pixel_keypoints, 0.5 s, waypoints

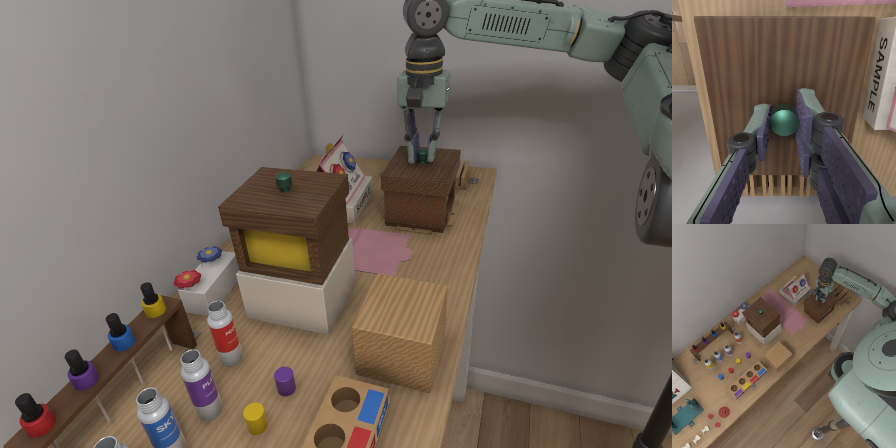R 166 -140 873, 8 84 53, -93 -13 35, 20. Base. Camera 497, -9 -84 -53

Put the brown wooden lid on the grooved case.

R586298500598392498572389503 B500500500
